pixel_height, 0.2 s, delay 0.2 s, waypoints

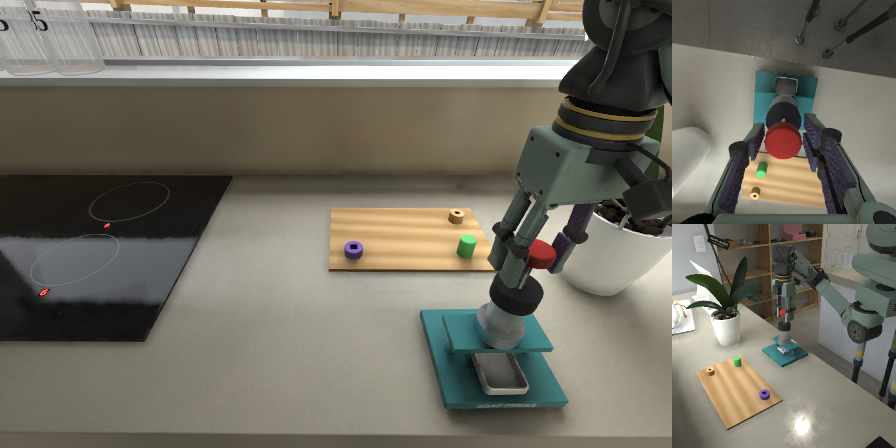R 221 252 265, 0 100 0, -99 0 -13, 49. Base. Head 16 37. Camera 453, 0 61 80, 100 0 0

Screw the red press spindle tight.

R530259200500500500460 B500500500 E500500
